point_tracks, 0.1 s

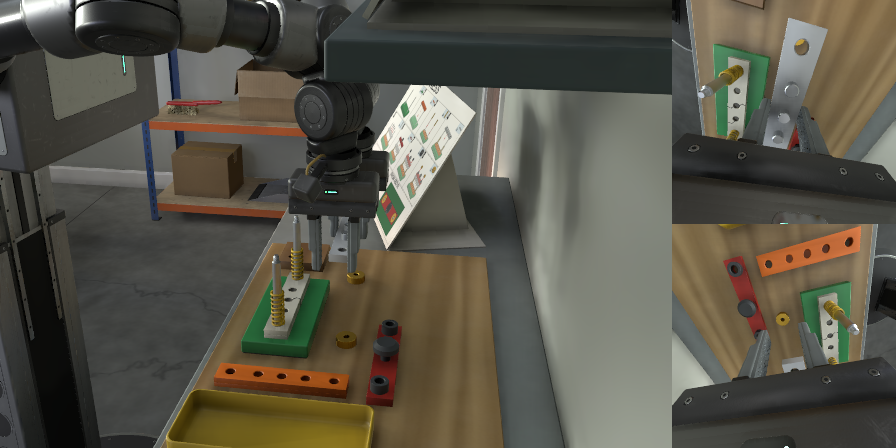R -2 49 950, 0 92 40, -99 -6 14, 36. L 20 7 1088, -1 91 40, 99 7 -13, 34. Base. Camera 588, 1 -92 -40
0: (333.1, 174.3, 0.902)
1: (354.5, 260.8, 0.946)
2: (312.8, 258.1, 0.954)
10: (349.5, 152.6, 1.040)
11: (365.6, 229.0, 1.085)
12: (330.6, 226.5, 1.092)
base: (0.000, 0.000, 0.000)

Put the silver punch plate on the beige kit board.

0: (296.9, 153.9, 0.908)
1: (318.9, 240.8, 0.952)
2: (277.8, 237.9, 0.960)
10: (373.1, 171.5, 1.073)
11: (385.6, 244.6, 1.118)
12: (356.7, 242.6, 1.124)
